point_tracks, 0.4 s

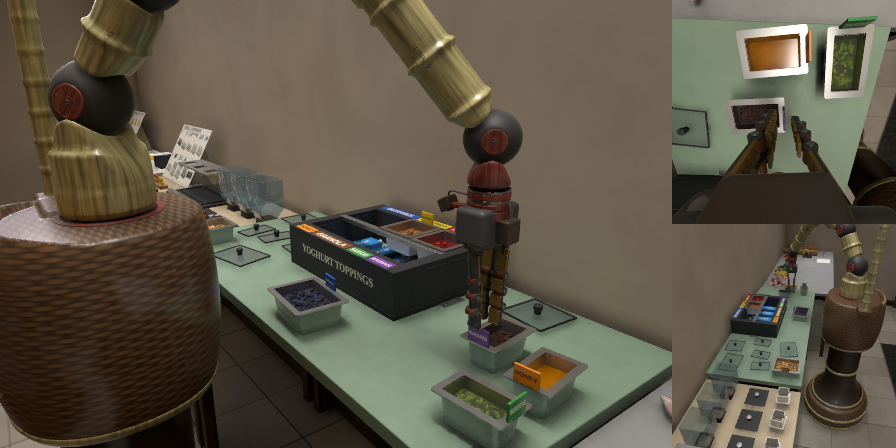R 233 141 818, 3 96 29, -79 20 -58, 23. Base. Camera 491, -3 -96 -29
0: (485.1, 240.4, 0.783)
1: (489.2, 307.4, 0.831)
2: (472.4, 315.5, 0.806)
base: (0.000, 0.000, 0.000)

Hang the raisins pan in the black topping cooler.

0: (484.5, 241.6, 0.785)
1: (488.5, 308.4, 0.833)
2: (471.8, 316.6, 0.808)
